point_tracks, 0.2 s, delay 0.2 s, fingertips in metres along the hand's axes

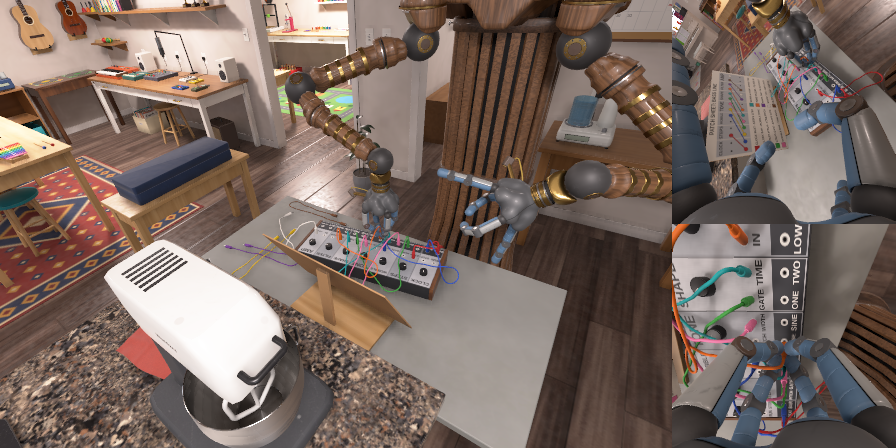R 163 28 1262, 8 80 59, 95 -24 20, 5, tips 0 -14 178, 14 0 178, -1 11 178, -10 0 178. L 341 -11 927, -67 29 68, 46 -56 69, 44, tips 0 32 163, 146 0 157, 0 -32 163, -146 0 158. Base. Camera 879, -9 -80 -59
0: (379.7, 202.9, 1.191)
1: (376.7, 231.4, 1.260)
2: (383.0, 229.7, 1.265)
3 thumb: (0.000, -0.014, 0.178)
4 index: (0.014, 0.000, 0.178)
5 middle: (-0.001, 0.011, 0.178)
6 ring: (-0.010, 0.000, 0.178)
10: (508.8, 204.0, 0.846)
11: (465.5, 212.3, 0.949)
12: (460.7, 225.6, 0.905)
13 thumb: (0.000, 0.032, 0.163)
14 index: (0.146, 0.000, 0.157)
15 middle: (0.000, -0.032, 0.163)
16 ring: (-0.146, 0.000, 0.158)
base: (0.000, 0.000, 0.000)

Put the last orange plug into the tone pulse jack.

0: (379.5, 204.0, 1.195)
1: (377.2, 232.2, 1.264)
2: (382.3, 230.8, 1.268)
3 thumb: (0.000, 0.013, 0.158)
4 index: (-0.027, 0.000, 0.146)
5 middle: (0.000, -0.027, 0.146)
6 ring: (0.029, 0.000, 0.145)
10: (508.8, 204.0, 0.846)
11: (465.5, 212.2, 0.949)
12: (460.7, 225.5, 0.905)
13 thumb: (0.000, 0.032, 0.162)
14 index: (0.146, 0.000, 0.158)
16 ring: (-0.145, 0.000, 0.158)
